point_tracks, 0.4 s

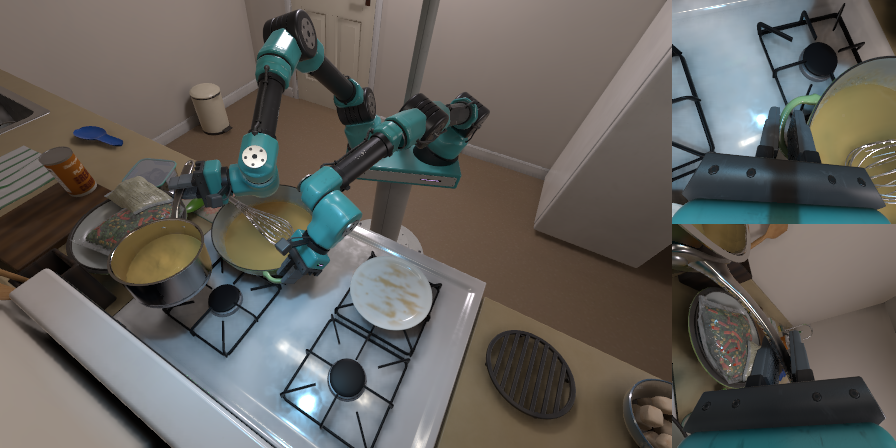R -361 -82 705, -98 15 -15, -2 -75 -66, 16. L -112 119 722, -62 72 30, -50 -67 55, 14. Camera 730, 1 -65 -76
0: (230.7, 180.0, 0.723)
1: (179.3, 193.5, 0.717)
2: (173.7, 180.4, 0.693)
10: (318.1, 237.6, 0.686)
11: (283.9, 268.5, 0.731)
12: (289.9, 279.5, 0.713)

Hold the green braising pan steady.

0: (231.5, 178.1, 0.724)
1: (178.7, 188.5, 0.711)
2: (175.7, 180.9, 0.699)
10: (319.5, 238.6, 0.685)
11: (286.1, 271.1, 0.728)
12: (289.5, 277.7, 0.717)
